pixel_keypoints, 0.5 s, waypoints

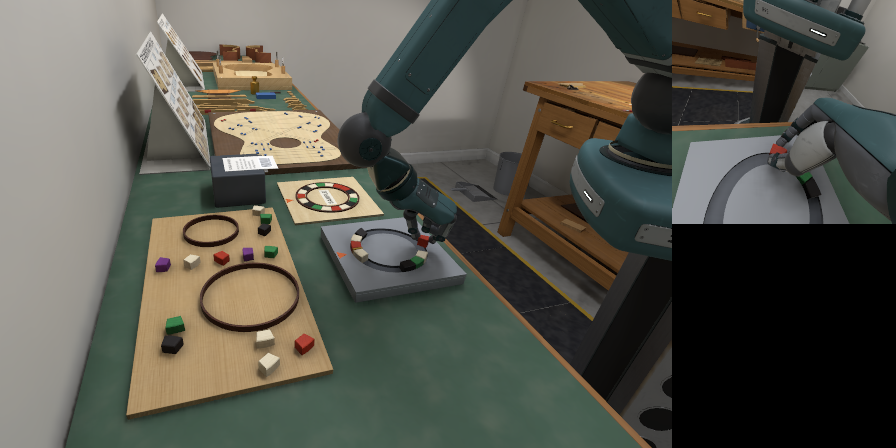R 160 21 715, 4 60 80, 95 23 -22, 6, tips 15 31 125, 15 60 126, 7 45 65. Base. Camera 429, 6 -86 -51

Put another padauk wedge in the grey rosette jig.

R597466487582527492593531494t501508498i501492498m500500500 B500500500
